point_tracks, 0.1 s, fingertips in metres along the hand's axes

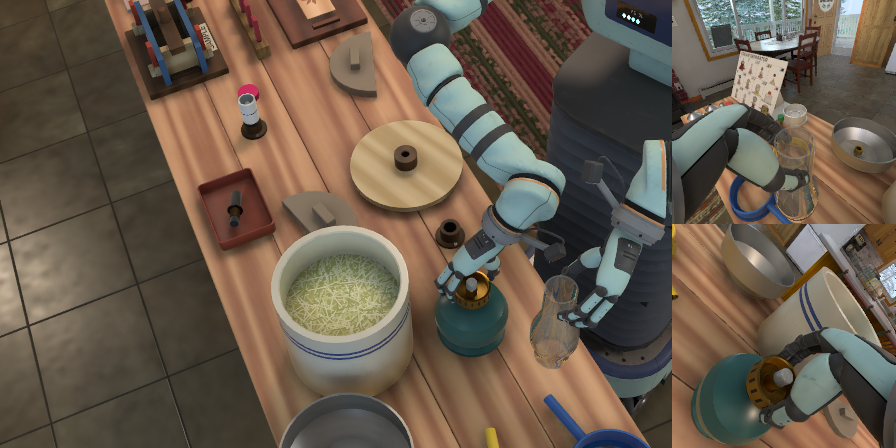R 207 96 1442, 10 58 81, -93 34 -12, 56, tips 5 4 104, 19 73 105, 4 73 105. L 291 94 1199, -56 47 68, 2 -82 58, 36, tips 13 -14 105, 17 -63 105, 3 -62 106. Base. Camera 1367, -10 -58 -81
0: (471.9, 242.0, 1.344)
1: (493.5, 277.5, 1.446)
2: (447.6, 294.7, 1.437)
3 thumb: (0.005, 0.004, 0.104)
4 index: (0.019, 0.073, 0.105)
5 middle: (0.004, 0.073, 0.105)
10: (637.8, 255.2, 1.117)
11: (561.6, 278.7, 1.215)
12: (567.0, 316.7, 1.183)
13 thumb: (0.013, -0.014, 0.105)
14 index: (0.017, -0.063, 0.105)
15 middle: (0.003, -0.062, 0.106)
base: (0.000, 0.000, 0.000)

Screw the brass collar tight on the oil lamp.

0: (470.9, 241.7, 1.345)
1: (489.2, 267.4, 1.458)
2: (450.8, 304.9, 1.427)
3 thumb: (0.012, -0.002, 0.104)
4 index: (0.018, 0.079, 0.105)
5 middle: (0.004, 0.079, 0.105)
10: (637.5, 254.5, 1.117)
11: (562.0, 283.1, 1.210)
12: (565.9, 310.8, 1.187)
13 thumb: (0.014, -0.026, 0.103)
14 index: (0.018, -0.055, 0.104)
15 middle: (0.004, -0.058, 0.104)
